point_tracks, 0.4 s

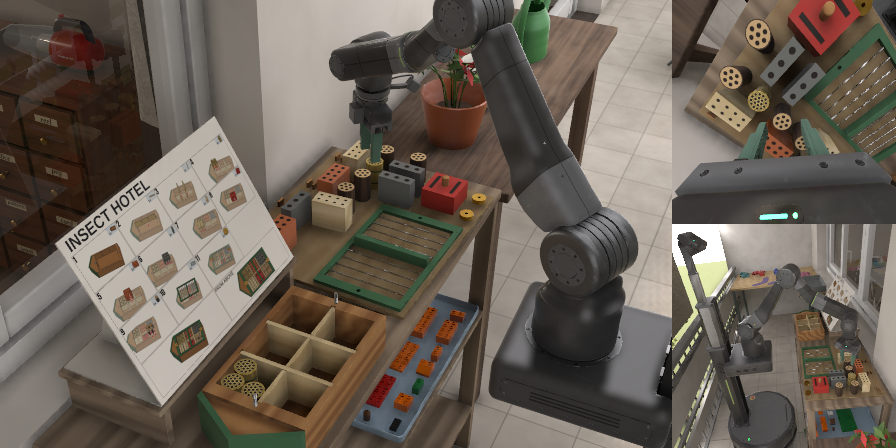R 73 -157 1994, -1 82 58, 33 55 -77, 47. Base. Camera 1995, 0 -82 -58
0: (371.3, 98.6, 1.925)
1: (363.7, 141.5, 2.020)
2: (375.2, 156.9, 1.969)
base: (0.000, 0.000, 0.000)

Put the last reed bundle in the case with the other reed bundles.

0: (375.7, 96.5, 1.979)
1: (369.8, 138.4, 2.075)
2: (379.1, 153.4, 2.022)
